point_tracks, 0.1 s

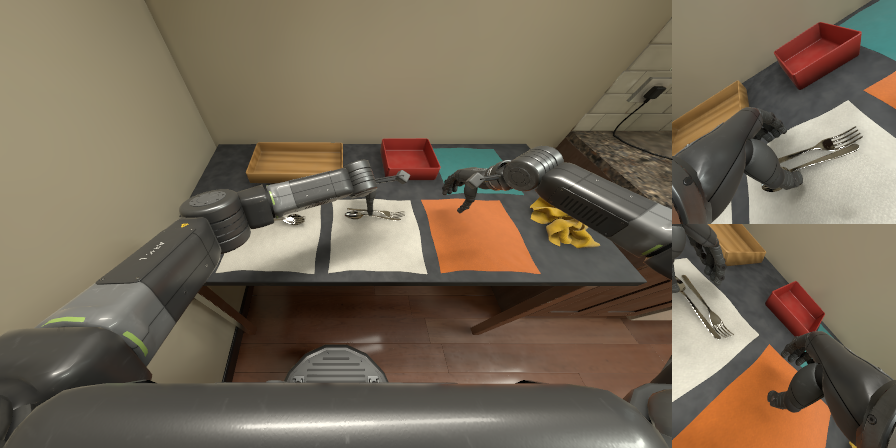R 348 -70 659, 0 60 80, -24 -77 59, 59, tips 15 12 125, 21 86 126, 4 86 125, -12 87 122, -28 93 108. L 108 -72 725, 19 59 78, -3 80 -60, 67, tips 15 -4 125, 21 -86 126, 4 -88 126, -12 -87 121, -28 -93 108. Base. Head 0 53. Camera 592, 0 -60 -80
0: (473.6, 166.4, 0.563)
1: (461.1, 209.1, 0.636)
2: (446.3, 190.0, 0.682)
3: (0.015, 0.012, 0.125)
4: (0.021, 0.086, 0.126)
5: (0.004, 0.086, 0.125)
6: (-0.012, 0.087, 0.122)
7: (-0.028, 0.093, 0.108)
10: (365.2, 172.4, 0.631)
11: (369.3, 211.2, 0.699)
12: (367.7, 191.1, 0.751)
13: (0.015, -0.004, 0.125)
14: (0.021, -0.086, 0.126)
15: (0.004, -0.088, 0.126)
16: (-0.012, -0.087, 0.121)
17: (-0.028, -0.093, 0.108)
base: (0.000, 0.000, 0.000)
head: (0.000, 0.918)

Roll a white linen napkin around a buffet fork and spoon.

0: (464.3, 165.3, 0.574)
1: (450.9, 204.7, 0.653)
2: (440.9, 191.1, 0.687)
3: (0.015, 0.023, 0.124)
4: (0.021, 0.075, 0.126)
5: (0.004, 0.074, 0.125)
6: (-0.012, 0.075, 0.122)
7: (-0.028, 0.081, 0.109)
10: (360.9, 169.9, 0.631)
11: (364.0, 207.2, 0.704)
12: (363.4, 191.1, 0.746)
13: (0.015, -0.012, 0.125)
14: (0.021, -0.075, 0.126)
15: (0.004, -0.076, 0.126)
16: (-0.012, -0.075, 0.122)
17: (-0.028, -0.082, 0.109)
